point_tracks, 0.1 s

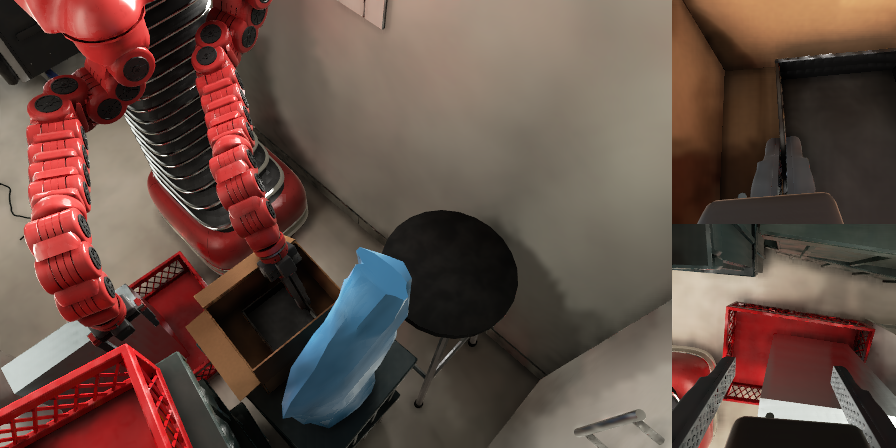R -415 231 1025, 0 48 88, -72 61 -34, 80. L -72 171 1093, 40 79 47, -76 57 -32, 3. Camera 1729, 0 -49 -87
0: (111.8, 316.6, 0.920)
1: (154.8, 318.4, 1.042)
2: (113.6, 351.7, 1.009)
10: (277.8, 259.5, 1.037)
11: (298.1, 303.9, 1.090)
12: (306.4, 297.3, 1.097)

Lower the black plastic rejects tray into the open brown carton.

0: (111.9, 316.5, 0.920)
1: (154.8, 318.3, 1.042)
2: (113.7, 351.6, 1.009)
10: (277.9, 259.4, 1.037)
11: (294.2, 307.0, 1.085)
12: (310.6, 294.0, 1.100)
